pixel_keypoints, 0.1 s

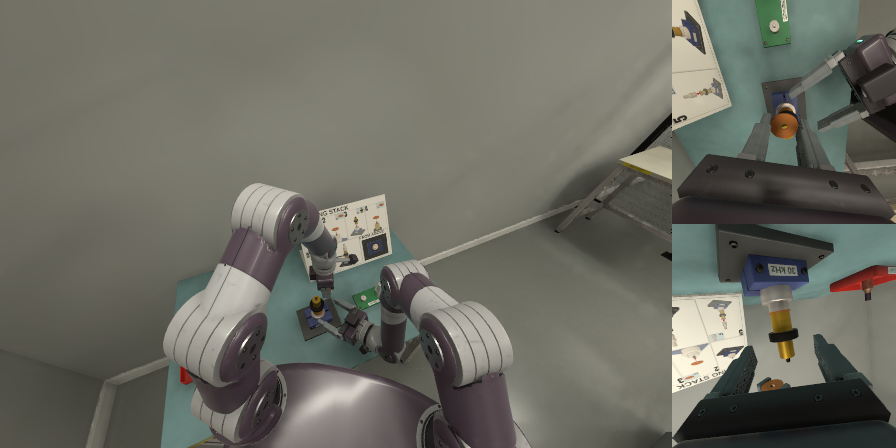R -20 301 762, -79 -22 57, -58 58 -58, 80. L -32 213 745, 1 71 71, 7 70 -71, 37. Base. Camera 886, 0 -71 -70

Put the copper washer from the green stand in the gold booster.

R523655500502613500484648500 L478571497480606515480597481 B500500500
